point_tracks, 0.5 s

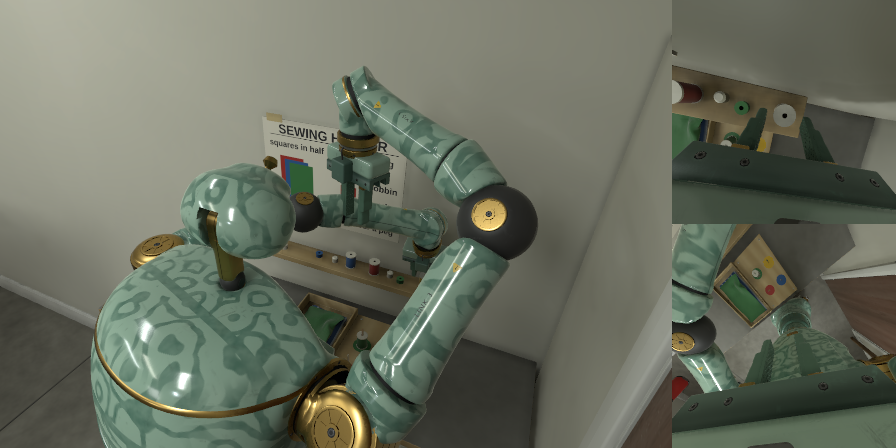R 36 -21 773, 0 85 53, 63 42 -65, 30. L 240 135 1150, 13 63 77, 91 24 -35, 47. Base. Camera 1749, 1 -85 -53
0: (356.9, 149.6, 0.709)
1: (345.8, 206.3, 0.790)
2: (364.2, 217.3, 0.757)
10: (425.6, 247.3, 1.058)
11: (436.4, 276.8, 1.138)
12: (412.0, 269.8, 1.162)
base: (0.000, 0.000, 0.000)

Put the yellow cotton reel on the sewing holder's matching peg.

0: (356.9, 149.5, 0.710)
1: (345.8, 206.2, 0.790)
2: (364.2, 217.3, 0.757)
10: (425.4, 251.7, 1.071)
11: (436.1, 280.6, 1.151)
12: (412.0, 273.6, 1.175)
